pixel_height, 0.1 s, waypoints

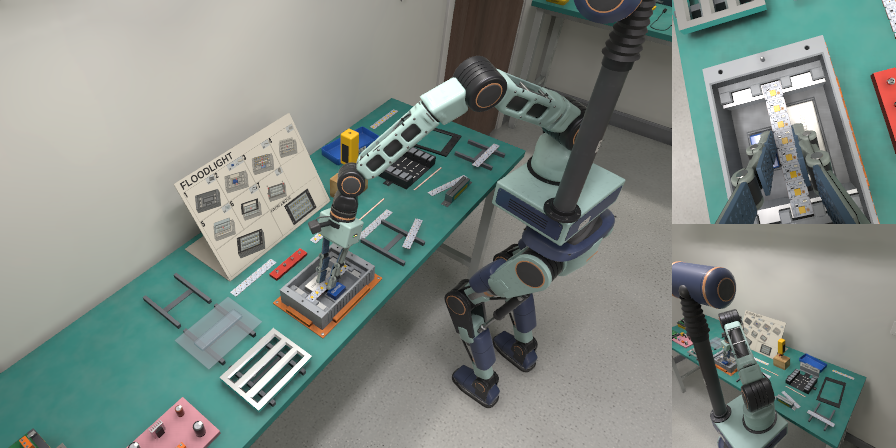R -36 1056 905, -22 94 -27, -77 0 63, 22. Base. Camera 1112, -1 69 72, 100 1 0

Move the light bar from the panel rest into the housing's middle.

R326277055500501499504 B500500500
